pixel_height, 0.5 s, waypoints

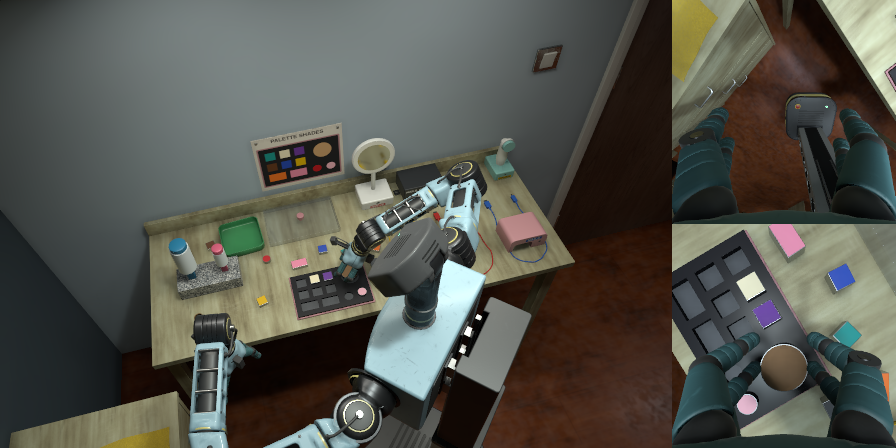R -47 1388 947, -37 92 12, 29 0 96, 48, tips 19 -33 131, 19 32 131, -19 34 131, -19 -34 131. L -308 1192 518, 0 100 0, 52 0 86, 112, tips 19 66 131, 19 -66 131, -19 -66 131, -19 66 131. Base. Camera 1440, -4 78 63, 100 5 0

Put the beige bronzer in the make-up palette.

R344266052500500500499t500500500i500501500m500490499r500510498 L234372248500500500500 B500500500
